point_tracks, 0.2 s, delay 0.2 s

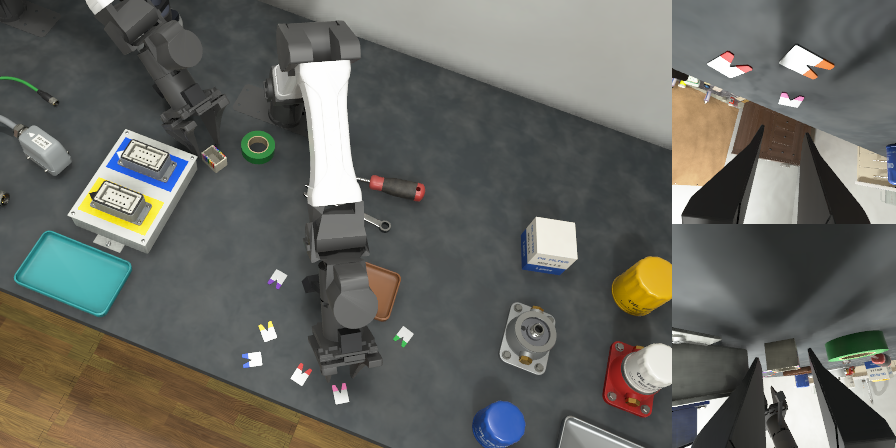R -236 -141 1147, 45 79 41, 69 -60 40, 42. L 5 225 961, 6 95 31, 97 -12 20, 35. Camera 998, 11 -46 -88
0: (167.2, 86.4, 1.097)
1: (190.9, 154.5, 1.134)
2: (217.5, 135.5, 1.159)
10: (333.8, 299.2, 0.923)
11: (355.9, 368.2, 0.966)
12: (320.7, 374.5, 0.955)

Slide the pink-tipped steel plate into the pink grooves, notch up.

10: (333.4, 302.9, 0.928)
11: (355.6, 371.5, 0.971)
12: (320.6, 377.8, 0.960)
